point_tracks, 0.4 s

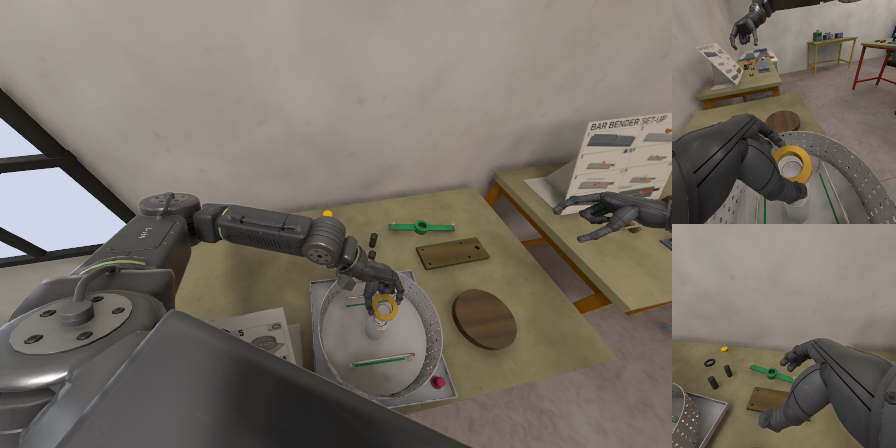R 493 -2 470, -64 49 59, -2 -78 62, 63, tips 13 2 104, 20 77 106, 5 77 105, -8 34 56, -18 33 50. L 105 172 475, 17 92 34, -94 25 -21, 34, tips 12 -6 105, 12 -68 105, 5 -38 52, -8 -36 47, -18 -35 43. Base. Head 21 52. Camera 724, 0 -62 -78
0: (655.4, 188.6, 0.399)
1: (584.7, 238.2, 0.444)
2: (557.7, 207.3, 0.495)
3: (0.013, 0.002, 0.104)
4: (0.020, 0.077, 0.106)
5: (0.005, 0.077, 0.105)
6: (-0.008, 0.034, 0.056)
7: (-0.018, 0.033, 0.050)
10: (378.7, 254.4, 0.434)
11: (373.1, 308.2, 0.469)
12: (396.0, 299.8, 0.481)
13: (0.012, -0.006, 0.105)
14: (0.012, -0.068, 0.105)
15: (0.005, -0.038, 0.052)
16: (-0.008, -0.036, 0.047)
17: (-0.018, -0.035, 0.043)
base: (0.000, 0.000, 0.000)
head: (0.367, 0.899)

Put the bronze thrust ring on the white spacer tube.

0: (655.5, 188.6, 0.399)
1: (584.6, 238.2, 0.444)
2: (557.8, 207.4, 0.495)
5: (0.005, 0.078, 0.105)
7: (-0.018, 0.033, 0.049)
10: (378.8, 257.2, 0.439)
11: (376.5, 309.0, 0.476)
12: (392.9, 302.9, 0.484)
13: (0.014, -0.022, 0.104)
14: (0.015, -0.052, 0.103)
15: (0.005, -0.037, 0.053)
16: (-0.008, -0.035, 0.047)
head: (0.365, 0.899)
